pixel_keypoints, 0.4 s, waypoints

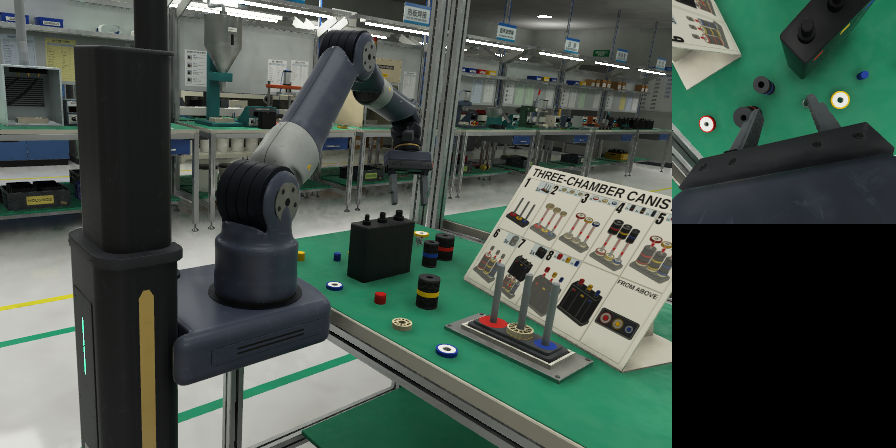R 180 -59 1327, 2 98 -20, -98 -2 -21, 65. Base. Camera 413, 7 -97 -25

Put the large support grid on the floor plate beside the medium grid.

R539428602559489617534492601 B500500500
